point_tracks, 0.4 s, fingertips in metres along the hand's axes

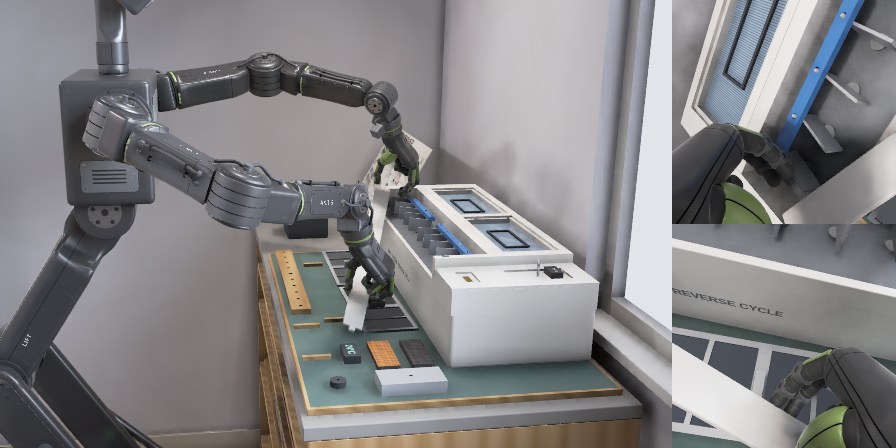R 53 134 1707, -35 73 58, 92 39 6, 34, tips 15 20 124, 24 69 125, 7 70 125, -10 43 56, -22 42 51. L 133 -96 2046, -33 74 58, -92 -39 -3, 48, tips 15 -15 124, 23 -78 125, 6 -79 125, -10 -40 66, -22 -39 59. Base. Camera 639, 1 -97 -26
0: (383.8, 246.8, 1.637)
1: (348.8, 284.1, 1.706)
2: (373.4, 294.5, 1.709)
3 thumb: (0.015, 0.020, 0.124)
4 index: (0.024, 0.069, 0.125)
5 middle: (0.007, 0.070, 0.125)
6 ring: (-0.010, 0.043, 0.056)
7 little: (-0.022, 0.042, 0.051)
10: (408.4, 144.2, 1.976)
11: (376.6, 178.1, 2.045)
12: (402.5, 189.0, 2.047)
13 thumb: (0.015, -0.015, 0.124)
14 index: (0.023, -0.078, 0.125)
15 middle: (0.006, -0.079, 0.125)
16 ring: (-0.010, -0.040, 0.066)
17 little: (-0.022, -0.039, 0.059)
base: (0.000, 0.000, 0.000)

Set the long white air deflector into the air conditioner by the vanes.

0: (383.9, 246.8, 1.637)
1: (352.3, 285.5, 1.706)
2: (370.2, 293.0, 1.708)
3 thumb: (0.018, 0.046, 0.118)
4 index: (0.022, 0.056, 0.121)
5 middle: (0.006, 0.059, 0.121)
7 little: (-0.021, 0.042, 0.051)
10: (405.8, 141.9, 1.993)
11: (373.7, 177.9, 2.052)
12: (399.5, 188.5, 2.055)
17 little: (-0.021, -0.039, 0.059)
